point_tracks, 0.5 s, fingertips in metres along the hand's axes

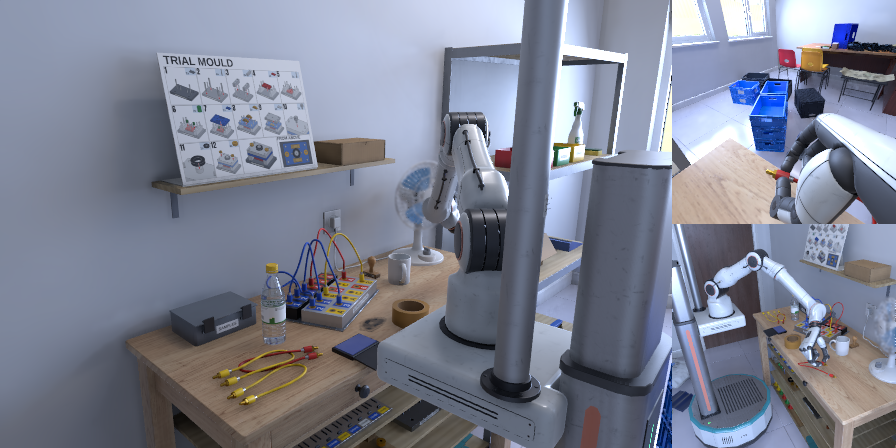R 513 122 1689, 25 67 70, 89 13 -44, 0, tips 24 51 154, 26 80 156, 9 64 89, -14 61 80, -32 59 72. Base. Camera 641, 0 -97 -25
0: (484.6, 235.9, 1.605)
1: (483.1, 258.5, 1.693)
2: (489.1, 259.4, 1.684)
3 thumb: (0.024, 0.051, 0.154)
4 index: (0.026, 0.080, 0.156)
5 middle: (0.009, 0.064, 0.089)
6 ring: (-0.014, 0.061, 0.080)
7 little: (-0.032, 0.059, 0.072)
base: (0.000, 0.000, 0.000)

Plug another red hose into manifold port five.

0: (476.0, 216.8, 1.572)
1: (474.9, 241.0, 1.660)
2: (481.0, 241.8, 1.651)
3 thumb: (0.029, 0.081, 0.137)
4 index: (0.032, 0.052, 0.136)
5 middle: (0.009, 0.064, 0.090)
7 little: (-0.031, 0.059, 0.072)
base: (0.000, 0.000, -0.001)
